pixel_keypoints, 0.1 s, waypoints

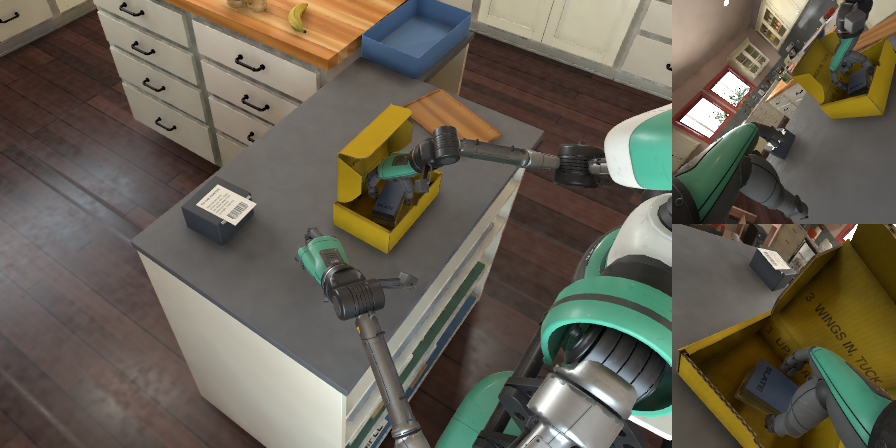R 129 -65 1322, 3 59 81, -93 -29 24, 65, tips 15 7 124, 23 86 126, 6 87 126, -10 40 66, -22 39 59. L -30 84 1048, -27 36 89, 23 92 -30, 92, tips 15 7 124, 24 -100 125, 6 -100 125, -10 -40 66, -21 -40 60. Base. Camera 1871, 0 -65 -76

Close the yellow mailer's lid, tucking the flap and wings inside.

R562390482574451483543438482t500505500i500496500m500495500r500500500l500500500 L500535500490606501476526499t500500500i500500500m500500500r500500500l500500500 B499500500
